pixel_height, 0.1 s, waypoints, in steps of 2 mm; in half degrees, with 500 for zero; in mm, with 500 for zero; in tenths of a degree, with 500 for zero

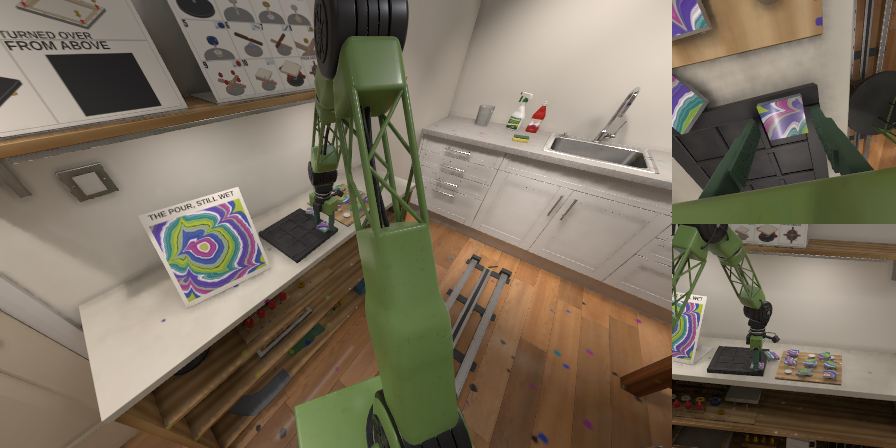R -49 600 733, 0 100 0, 77 0 -63, 66. Base. Camera 1482, 0 63 78, 100 0 0

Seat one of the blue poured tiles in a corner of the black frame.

R323225439501499501499 B500500500
